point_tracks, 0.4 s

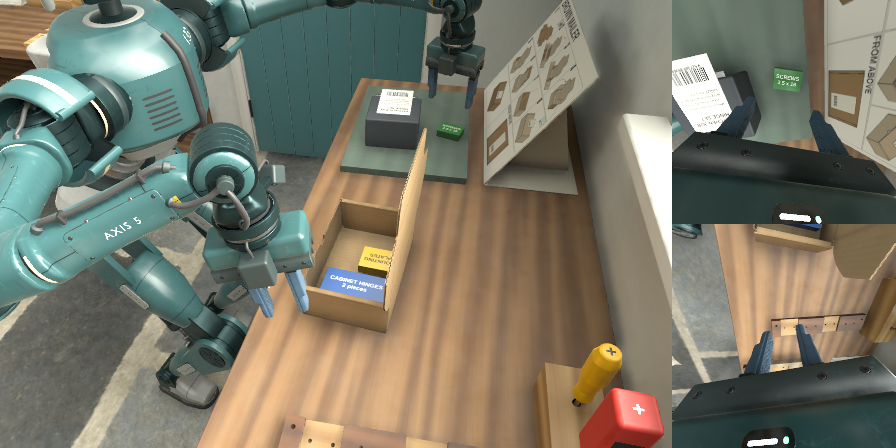R -63 96 597, 21 74 64, 98 -18 -11, 33. L 254 -282 1083, 7 68 73, 82 38 -43, 77. Base. Camera 1430, -4 -73 -69
0: (252.3, 229.9, 0.520)
1: (262.7, 305.1, 0.600)
2: (304.6, 298.0, 0.594)
10: (455.2, 44.9, 0.996)
11: (469.9, 101.8, 1.063)
12: (429.8, 90.3, 1.104)
base: (0.000, 0.000, 0.000)

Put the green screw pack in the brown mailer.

0: (252.5, 229.9, 0.520)
1: (263.0, 305.1, 0.600)
2: (304.8, 297.9, 0.594)
10: (461.6, 50.6, 1.023)
11: (475.9, 104.7, 1.093)
12: (435.1, 95.1, 1.130)
